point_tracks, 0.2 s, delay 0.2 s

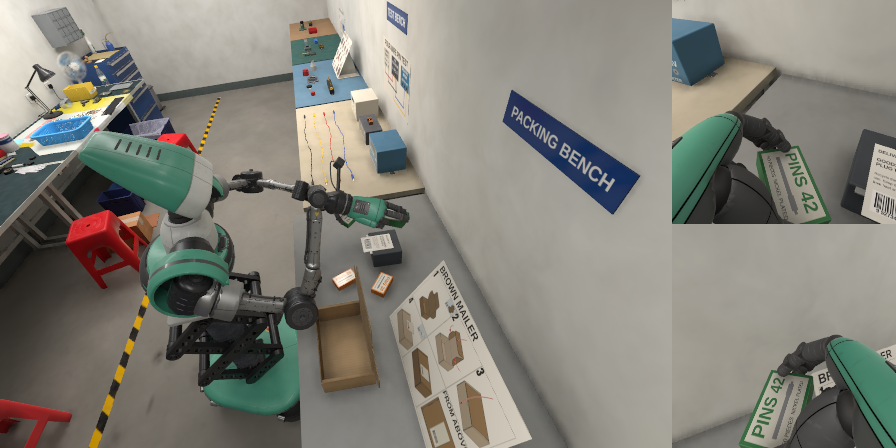R 155 -30 874, 62 20 75, 74 16 -65, 75, tips 14 2 125, 23 89 126, 5 96 126, -10 43 55, -22 42 51. L 50 -38 1218, 55 78 30, -63 63 -46, 75, tips 14 -3 125, 23 -89 126, 5 -97 126, -10 -43 56, -22 -42 51. Base. Camera 961, -11 -71 -69
0: (366.1, 201.8, 0.783)
1: (375.3, 210.3, 0.905)
2: (403.8, 214.9, 0.843)
3: (0.014, 0.002, 0.125)
4: (0.023, 0.089, 0.126)
5: (0.005, 0.096, 0.126)
6: (-0.010, 0.043, 0.055)
7: (-0.022, 0.042, 0.051)
10: (330.7, 189.1, 1.182)
11: (340.1, 220.9, 1.197)
12: (354.7, 206.2, 1.240)
13: (0.014, -0.003, 0.125)
14: (0.023, -0.089, 0.126)
15: (0.005, -0.097, 0.126)
16: (-0.010, -0.043, 0.056)
17: (-0.022, -0.042, 0.051)
base: (0.000, 0.000, 0.000)

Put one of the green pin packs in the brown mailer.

0: (365.3, 201.8, 0.781)
1: (376.9, 210.5, 0.898)
2: (400.9, 214.4, 0.845)
3: (0.015, 0.021, 0.125)
4: (0.023, 0.086, 0.126)
5: (0.006, 0.083, 0.125)
6: (-0.010, 0.044, 0.055)
7: (-0.021, 0.041, 0.051)
10: (330.2, 188.8, 1.180)
11: (340.9, 219.5, 1.198)
12: (353.2, 207.1, 1.235)
13: (0.015, -0.021, 0.125)
14: (0.023, -0.085, 0.126)
15: (0.006, -0.083, 0.125)
17: (-0.021, -0.041, 0.052)
base: (-0.078, -0.063, -0.088)
